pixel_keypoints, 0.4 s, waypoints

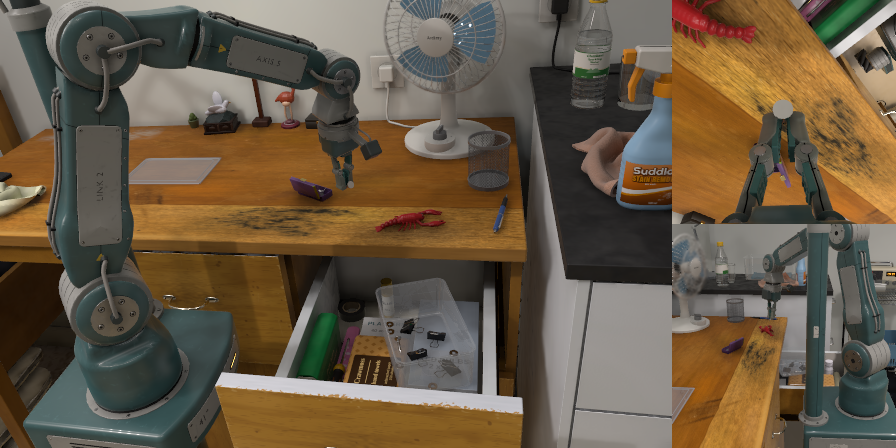R 15 -76 1052, 10 81 58, -79 42 -45, 4. Camera 1514, -11 -85 -51

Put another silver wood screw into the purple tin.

R468319642478402624471406625
